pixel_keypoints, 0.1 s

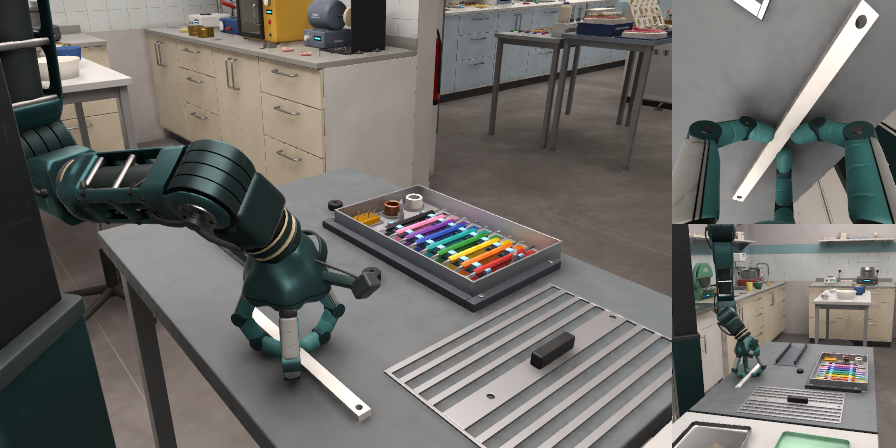R -51 156 636, 2 91 42, -80 26 -54, 21, tips 0 -20 135, 15 9 135, -15 9 135. Base. Camera 402, -2 -91 -42

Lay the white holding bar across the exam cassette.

R449566500463696494444710507t500505498i497498499m504497498 B500500500
